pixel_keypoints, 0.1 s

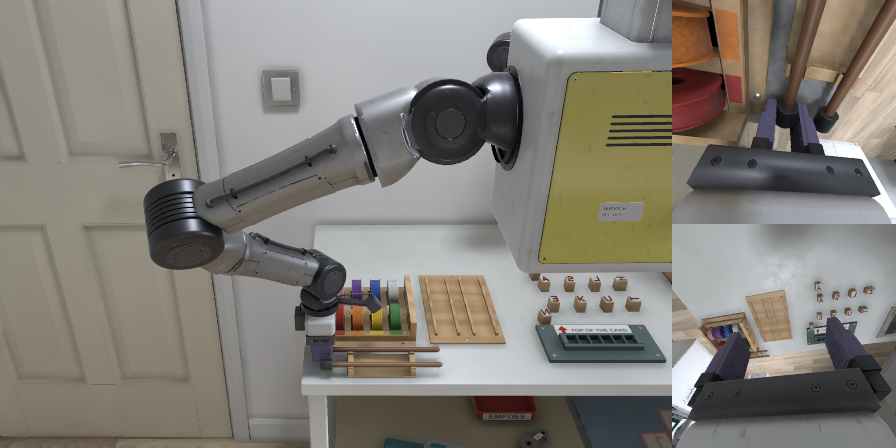R 344 -189 1350, 1 87 49, 100 -1 -1, 94. L -27 241 1213, 2 87 49, -1 49 -87, 21. Base. Camera 824, -1 -87 -49

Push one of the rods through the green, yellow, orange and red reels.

L483599494485684497485668491 B500500500
